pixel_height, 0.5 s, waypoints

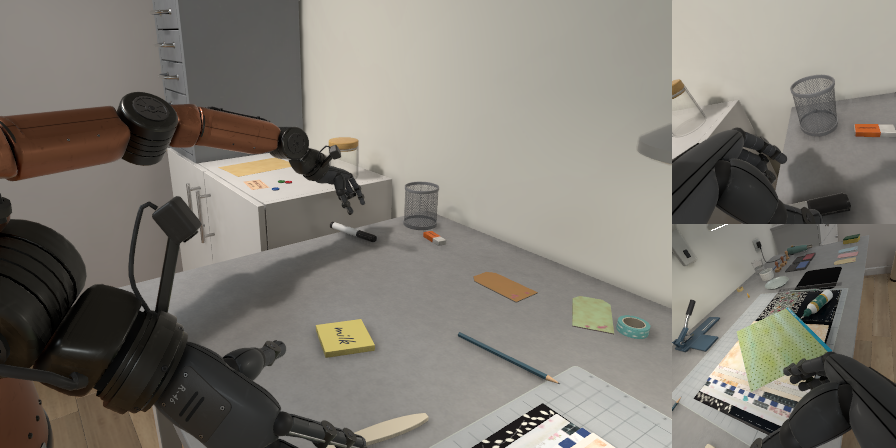R -22 262 315, 54 48 69, 60 36 -72, 81, tips 13 -10 103, 18 89 104, 3 90 105, -11 90 102. L 41 375 1095, 47 85 -23, -43 0 -90, 38, tips 13 -5 105, 12 -74 105, 5 -37 62, -9 -34 55. Camera 454, 0 36 93, 100 1 0

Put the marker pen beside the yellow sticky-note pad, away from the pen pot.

R310395192500500500500 L355219041500500500499t500500500i500500500m500500500r500500500
